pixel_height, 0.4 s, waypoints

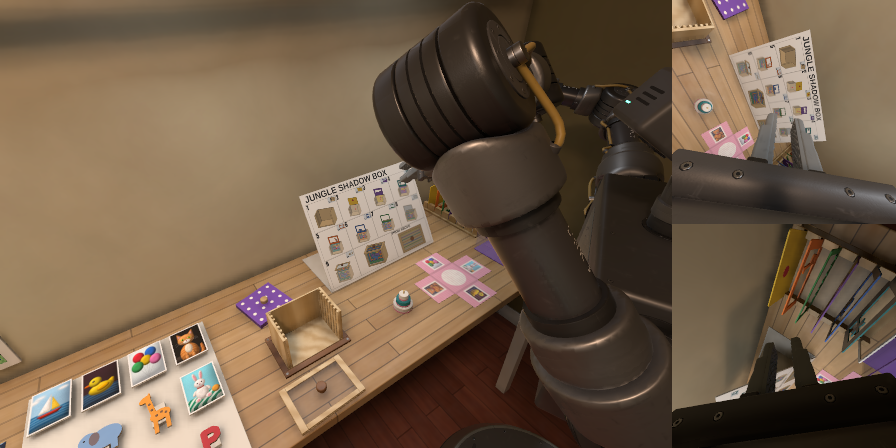R 429 486 1116, -48 87 11, 81 49 -32, 19. L 131 300 643, -37 70 61, 5 -64 77, 18. Base. Camera 721, -3 55 84, 100 5 0

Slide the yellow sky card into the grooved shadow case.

R465161207466539484500 L418161431497469470500 B500500500
